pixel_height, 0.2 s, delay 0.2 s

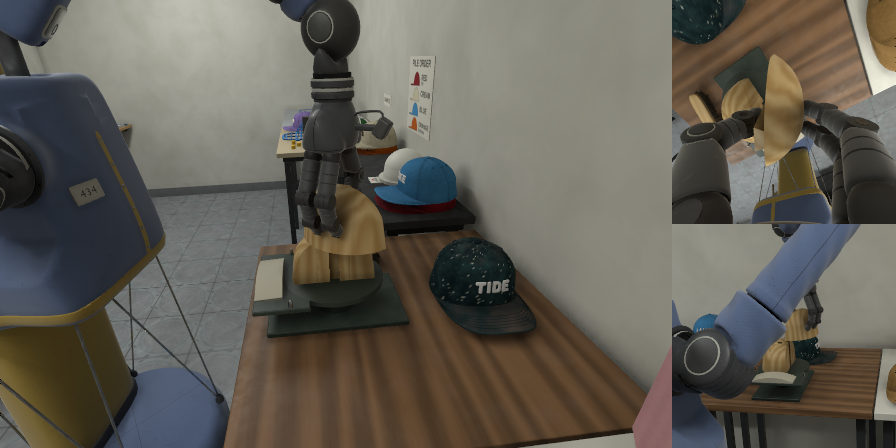R -6 231 522, 0 100 -1, -47 -1 -88, 45, tips 0 -36 176, 15 30 178, -15 33 178. Base. Camera 469, -1 42 91, 100 3 0

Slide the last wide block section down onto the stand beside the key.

R333206241501442501485t500517496i500487496m500486497 B500500500
